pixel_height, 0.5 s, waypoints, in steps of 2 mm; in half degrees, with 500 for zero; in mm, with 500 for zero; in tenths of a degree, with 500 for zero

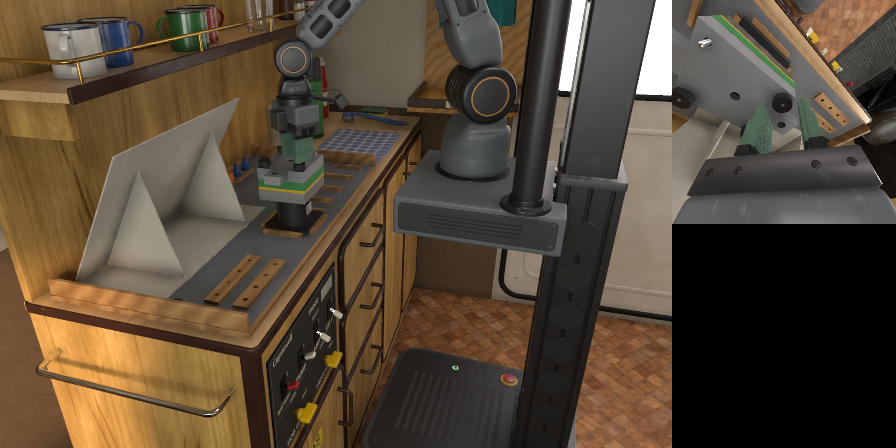R -87 344 1043, -1 100 0, 57 0 -82, 34. Base. Camera 1341, -1 44 90, 100 2 0

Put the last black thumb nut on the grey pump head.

R282158498503422501500 B500500500
